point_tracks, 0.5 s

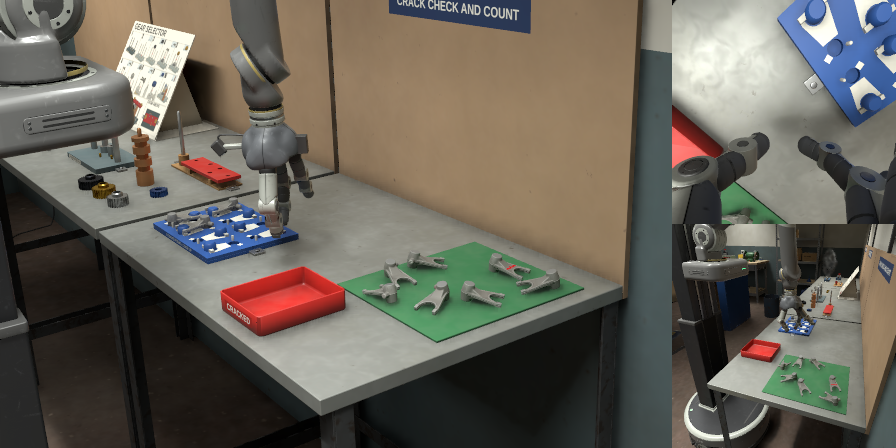R -100 -10 1704, 9 92 37, 16 -38 91, 31, tips 0 -28 176, 30 122 159, 0 26 178, -30 117 163. Base. Camera 652, -5 -94 -34
0: (270.5, 152.8, 1.659)
1: (275.2, 223.1, 1.681)
2: (281.4, 212.2, 1.727)
3: (0.000, -0.028, 0.176)
4: (0.030, 0.122, 0.159)
5: (0.000, 0.026, 0.178)
6: (-0.030, 0.117, 0.163)
base: (0.000, 0.000, 0.000)

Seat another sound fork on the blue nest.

0: (312.7, 164.2, 1.583)
1: (316.1, 237.8, 1.603)
2: (331.0, 226.8, 1.643)
4: (0.030, 0.125, 0.157)
5: (0.000, 0.025, 0.178)
6: (-0.030, 0.121, 0.160)
